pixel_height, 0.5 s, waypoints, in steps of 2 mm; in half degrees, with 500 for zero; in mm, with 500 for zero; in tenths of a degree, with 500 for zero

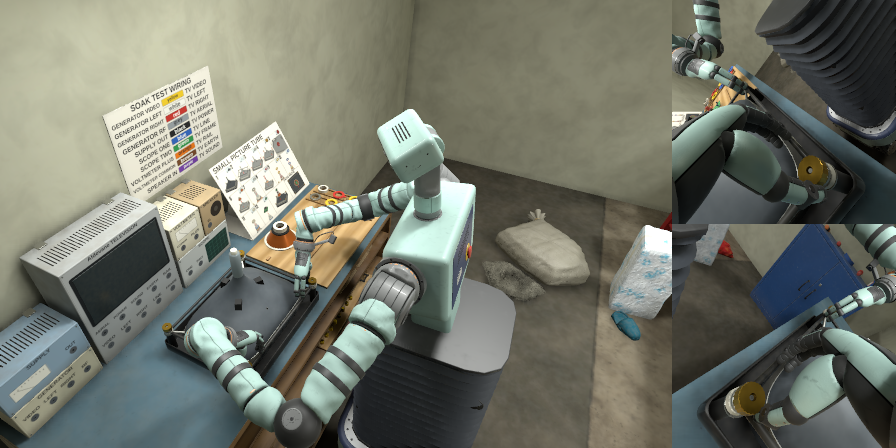R -91 994 921, 0 100 0, -26 0 -97, 51, tips 12 7 105, 20 71 106, 6 70 106. L -217 994 674, 1 100 0, -60 1 -80, 59, tips 20 1 104, 20 -70 105, 5 -71 105. Base. Camera 1868, 0 63 78, 100 0 0

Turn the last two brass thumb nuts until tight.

R313287437500500500499t504502500i500500500m500499500 L248362438500501500491t492490500m500501500 B501500499
